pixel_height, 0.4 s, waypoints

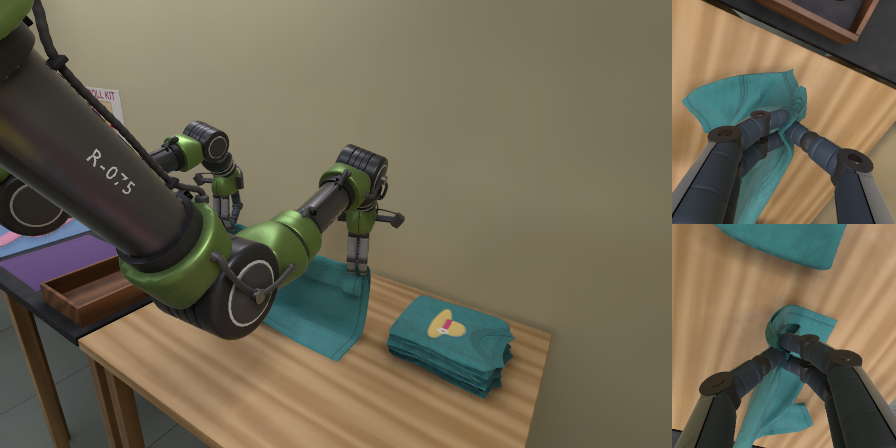R 59 396 733, 0 100 0, -15 0 -99, 0, tips 0 -7 145, 12 5 147, -12 4 147. L -255 394 930, 0 100 0, 29 0 96, 0, tips 0 9 145, 12 -3 147, -12 -4 146. Base. Camera 557, 1 38 93, 100 -3 0

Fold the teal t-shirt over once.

R348273161500500500501t500525485i500481490m500480490 L218229163500500500500t500476487i500520489m500519490 B530500500
